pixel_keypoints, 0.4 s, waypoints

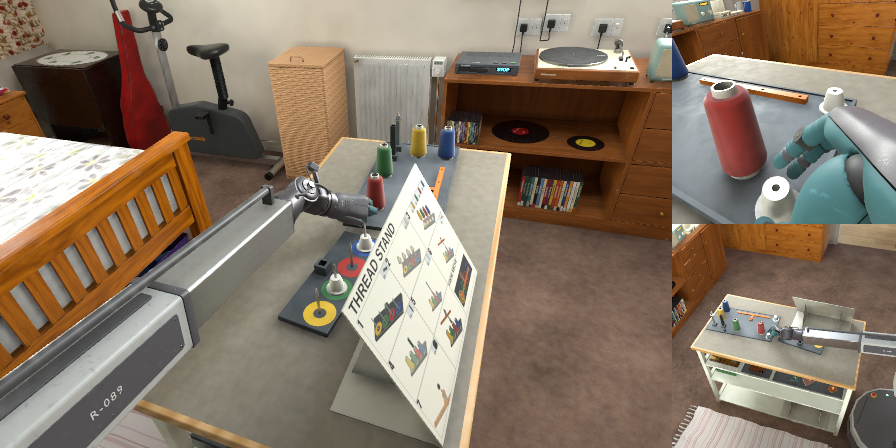R 57 -37 1166, 16 19 97, 99 3 -16, 44, tips 15 18 122, 24 77 123, 6 77 123, -8 31 78, -18 32 70. Base. Camera 703, -8 -80 -59

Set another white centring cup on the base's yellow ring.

R515465505511482504531482505t500502500i500499500m500499500r500500499l500500500 B500500500
